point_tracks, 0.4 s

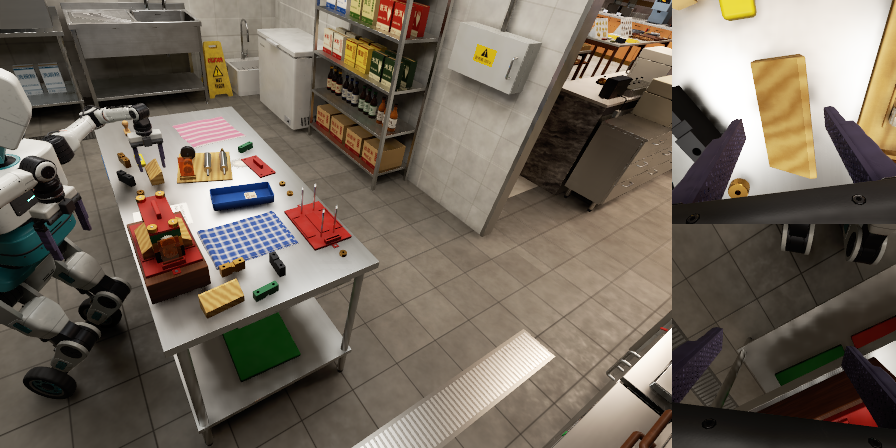R -816 53 1137, -10 77 63, 8 -63 77, 128. L -839 -263 1678, -10 77 63, 83 -28 48, 85. Base. Camera 1005, 10 -77 -63
0: (57.2, 209.3, 1.061)
1: (55.8, 256.6, 1.080)
2: (86.4, 224.9, 1.195)
10: (145.6, 141.5, 1.602)
11: (163.5, 163.2, 1.703)
12: (139.0, 167.8, 1.653)
base: (0.000, 0.000, 0.000)

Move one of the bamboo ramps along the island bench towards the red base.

0: (57.2, 209.4, 1.061)
1: (55.8, 256.7, 1.080)
2: (86.4, 224.9, 1.195)
10: (147.3, 148.8, 1.625)
11: (165.0, 169.7, 1.725)
12: (140.8, 174.5, 1.675)
